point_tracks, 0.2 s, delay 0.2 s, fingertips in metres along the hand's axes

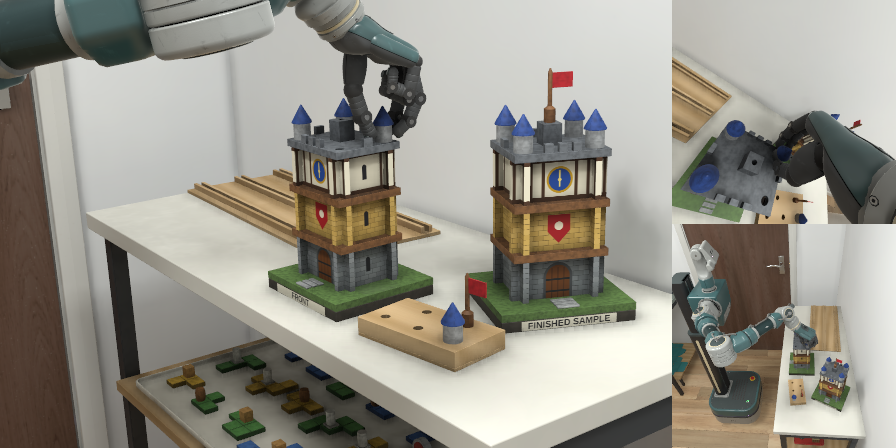R 55 -115 1183, 6 95 29, 88 -19 44, 18, tips 14 29 124, 24 61 125, 6 62 125, -10 43 56, -22 42 51. Base. Camera 438, -4 -96 -28
0: (376.7, 22.3, 1.148)
1: (368.0, 127.7, 1.175)
2: (395.3, 123.0, 1.192)
3 thumb: (0.014, 0.029, 0.124)
4 index: (0.024, 0.061, 0.125)
5 middle: (0.006, 0.062, 0.125)
6 ring: (-0.010, 0.043, 0.056)
7 little: (-0.022, 0.042, 0.051)
base: (0.000, 0.000, 0.000)

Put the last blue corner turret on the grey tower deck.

0: (376.7, 18.3, 1.147)
1: (360.6, 125.2, 1.169)
2: (402.3, 118.0, 1.195)
3 thumb: (0.014, 0.020, 0.124)
4 index: (0.024, 0.073, 0.125)
5 middle: (0.006, 0.073, 0.125)
6 ring: (-0.010, 0.041, 0.061)
7 little: (-0.021, 0.039, 0.056)
